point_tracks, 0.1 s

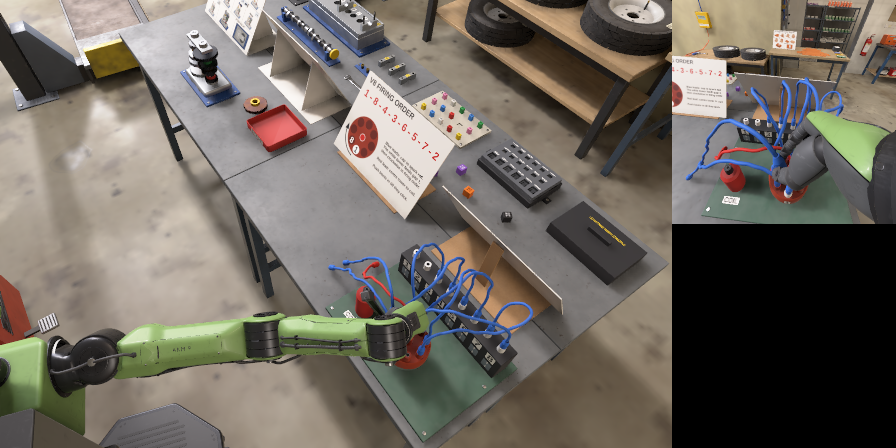R 131 204 1090, -26 20 94, 92 -25 31, 4, tips 17 33 124, 18 59 126, 7 45 62, -10 43 56. Base. Camera 2113, 0 -58 -81
0: (415.8, 312.5, 0.976)
1: (388.5, 315.4, 1.086)
2: (398.0, 312.1, 1.093)
3: (0.017, 0.033, 0.124)
4: (0.018, 0.059, 0.126)
5: (0.007, 0.045, 0.062)
6: (-0.010, 0.043, 0.056)
base: (0.000, 0.000, 0.000)

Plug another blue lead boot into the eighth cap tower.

0: (422.7, 348.6, 0.991)
1: (398.1, 336.3, 1.106)
2: (406.2, 334.0, 1.111)
3: (0.019, 0.052, 0.118)
4: (0.019, 0.039, 0.118)
6: (-0.010, 0.044, 0.055)
